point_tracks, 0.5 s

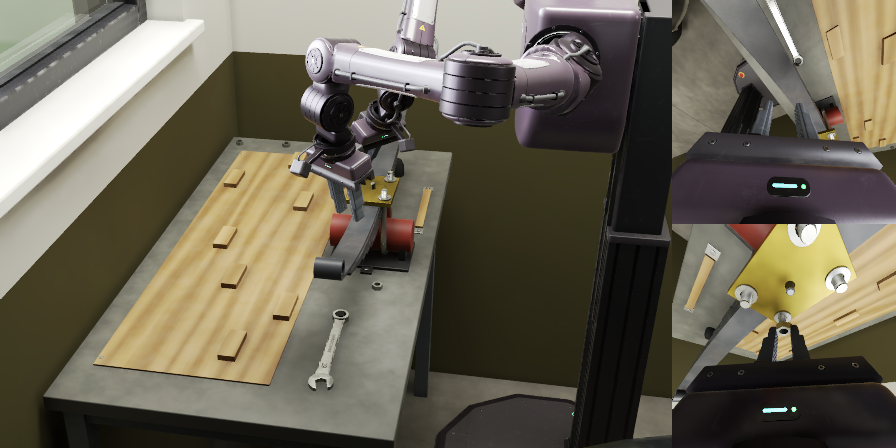R 53 -126 1904, -29 62 73, -78 30 -56, 18. L 23 -26 1583, 18 77 61, -70 -34 63, 32. Base. Camera 988, -1 -88 -48
0: (379.3, 121.7, 1.816)
1: (367.6, 159.8, 1.914)
2: (353.7, 164.5, 1.893)
10: (336.1, 151.2, 1.510)
11: (337.9, 203.1, 1.599)
12: (359.1, 213.0, 1.567)
base: (0.000, 0.000, 0.000)

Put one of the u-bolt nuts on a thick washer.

0: (378.3, 121.7, 1.817)
1: (363.9, 161.2, 1.910)
2: (356.5, 163.7, 1.899)
10: (334.8, 151.5, 1.511)
11: (336.7, 203.4, 1.601)
12: (357.9, 213.2, 1.568)
